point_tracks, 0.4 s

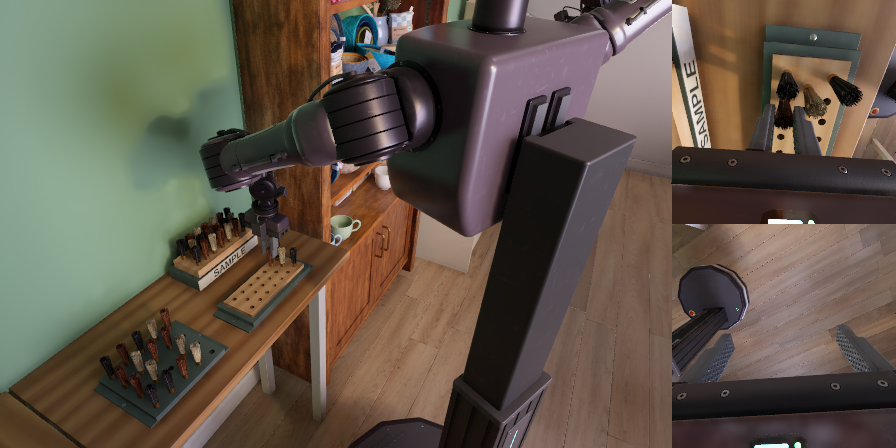R 608 -359 1155, -1 83 56, 79 -34 51, 110. L -181 74 1238, -1 83 56, 87 29 -41, 18. Base. Camera 839, 1 -83 -56
0: (588.9, 31.7, 1.088)
1: (560.0, 86.6, 1.123)
2: (587.0, 77.5, 1.188)
10: (265.1, 213.1, 1.170)
11: (274.3, 252.2, 1.230)
12: (263.0, 247.9, 1.246)
base: (0.000, 0.000, 0.000)

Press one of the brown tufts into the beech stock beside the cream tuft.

0: (588.8, 31.5, 1.088)
1: (559.8, 86.4, 1.123)
2: (586.8, 77.3, 1.188)
10: (265.2, 213.1, 1.170)
11: (276.3, 253.1, 1.227)
12: (260.6, 247.0, 1.248)
